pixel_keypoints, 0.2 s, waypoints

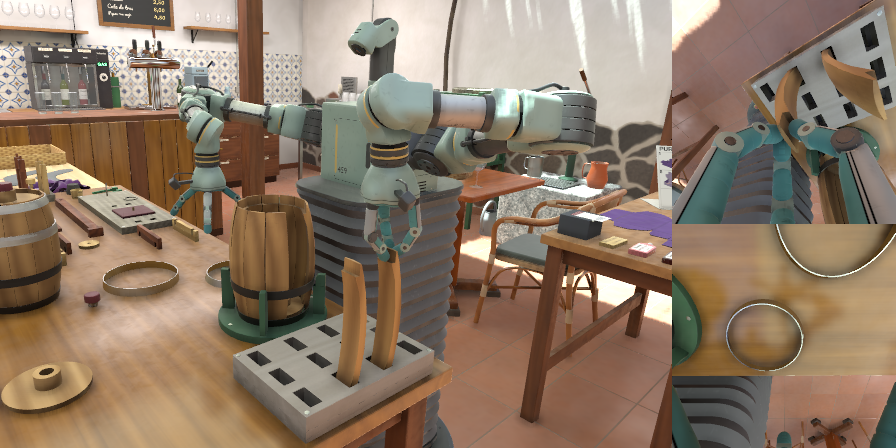R -326 -4 1309, -3 95 30, -18 -30 94, 142, tips 0 -108 127, 96 55 129, -95 55 129. L 91 43 839, 5 93 37, -76 28 -59, 4, tips 0 14 147, 5 -6 144, -6 -6 144. Base. Camera 545, 3 -95 -30

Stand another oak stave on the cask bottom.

R372429500t500499499i500500500m499500499 L553418494547527492560518497t500477486i480514483m520514483
